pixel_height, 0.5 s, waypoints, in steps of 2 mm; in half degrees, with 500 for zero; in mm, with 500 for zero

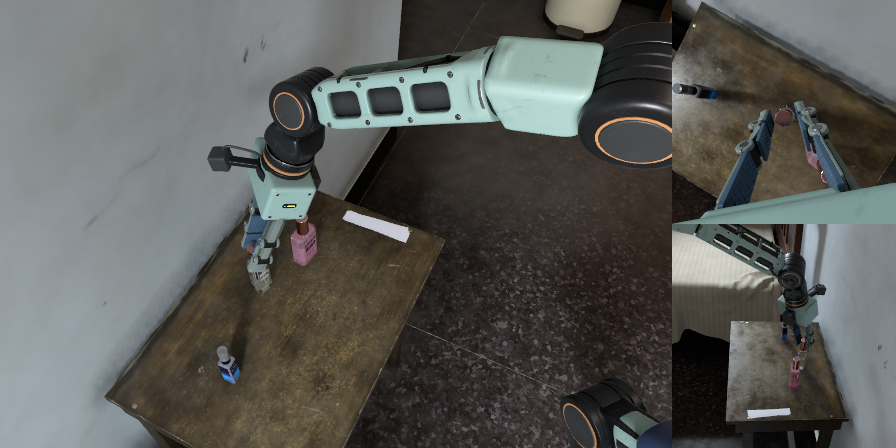R -133 734 502, -32 94 -9, -29 -1 96, 33. Camera 1350, -2 80 60, 100 2 0

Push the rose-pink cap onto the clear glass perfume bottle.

R254246310500500500523
